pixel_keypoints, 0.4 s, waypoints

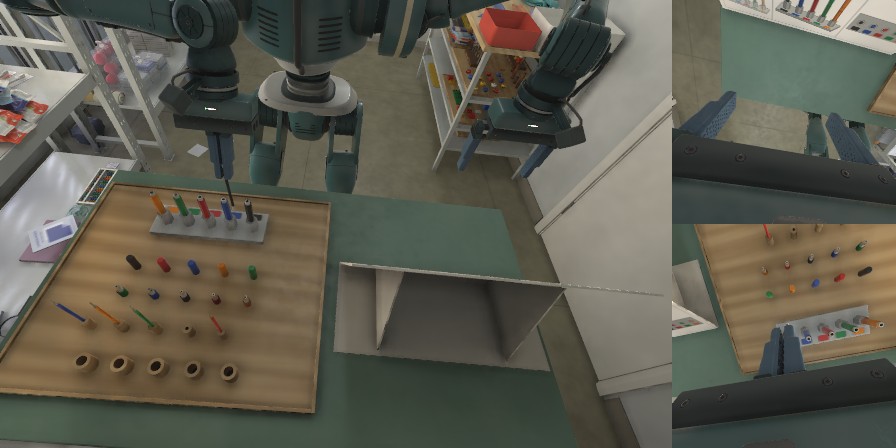R -185 -88 518, -10 80 59, -99 -10 -4, 3. L 293 -106 580, -9 59 80, -99 -10 -3, 110. Base. Camera 1420, 9 -59 -80

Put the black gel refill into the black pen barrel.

R395292568407401560397399561 L695327500 B500500500
